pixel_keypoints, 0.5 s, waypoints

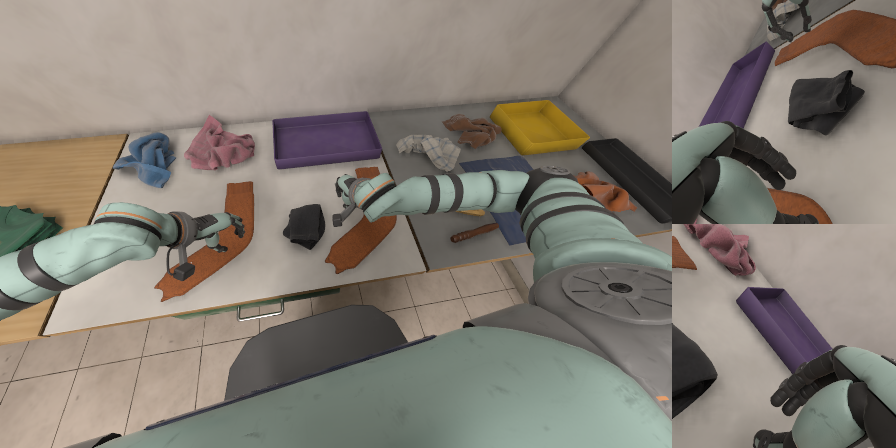R 20 -65 597, -8 37 93, -33 -89 32, 23, tips 13 23 104, 17 58 105, 3 60 105. L -240 38 515, -2 51 86, -54 72 -43, 33, tips 13 -17 104, 18 -62 105, 3 -63 106. Base. Head -15 55. Camera 1397, 2 -51 -86

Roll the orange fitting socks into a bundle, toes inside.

R540363692535421644531402656t500493501i500505501m500502501 L474493568470544555486520554t500500500i500500500m500500500 B500500500
